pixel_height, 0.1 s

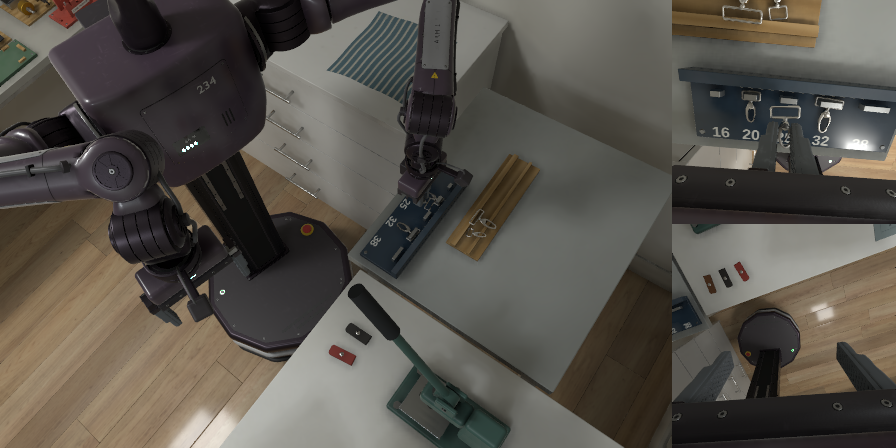R -269 712 266, 0 100 0, -79 0 -61, 110. L 71 1013 578, 0 100 0, -61 0 -79, 12. Base. Camera 1090, -10 88 46, 99 11 0

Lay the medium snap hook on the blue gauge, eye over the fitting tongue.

R208291378500500500500 L420196076500501500498 B500500500
